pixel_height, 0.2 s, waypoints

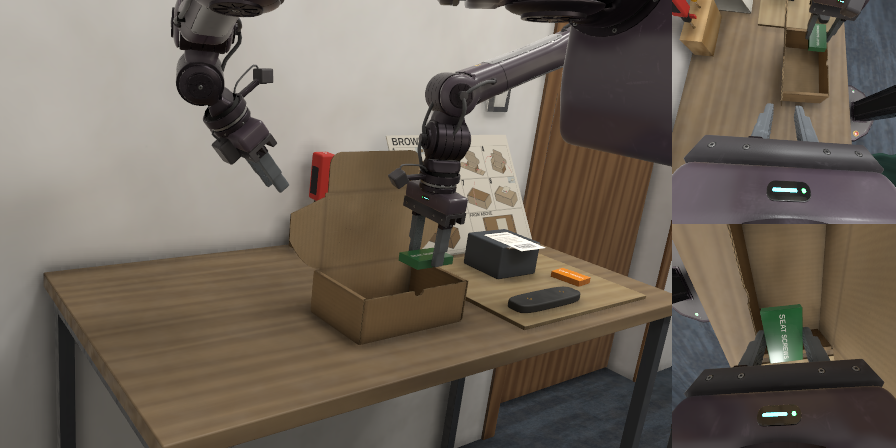R 197 362 1139, -2 100 7, -57 -7 82, 51. L -78 239 1064, 54 76 36, 56 -1 -83, 30. Base. Camera 487, 3 27 96, 100 -10 0

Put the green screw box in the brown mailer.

R399257122500500500490 L273180248500500500500 B500500500
